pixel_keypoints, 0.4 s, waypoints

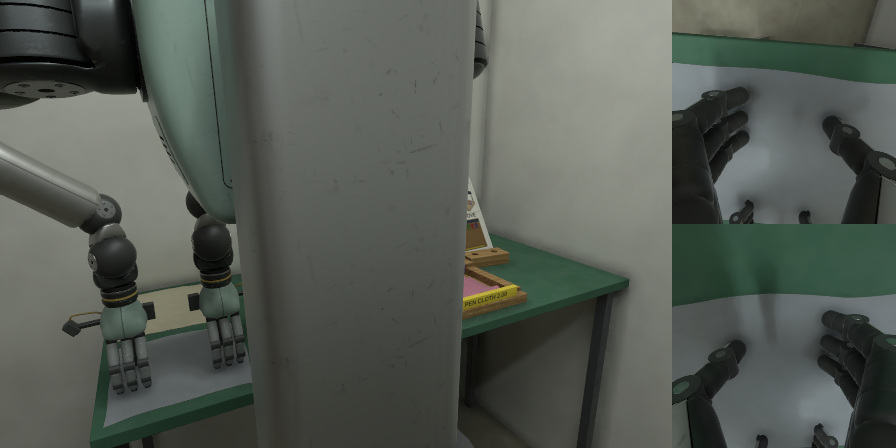R -233 259 885, 4 97 25, 42 21 -88, 68, tips 0 -45 145, 23 41 147, 0 41 147, -23 39 146. L -390 283 818, 4 97 25, -41 -22 89, 68, tips 0 45 145, 23 -39 146, 0 -41 146, -23 -41 146. Base. Camera 490, -3 -96 -26

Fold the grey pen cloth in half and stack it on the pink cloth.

R382605501386672493393697509t500499500i500483500m500483500r500485500 L288633500298706488298732512t500502500i500515500m500517500r500517500 B500500500
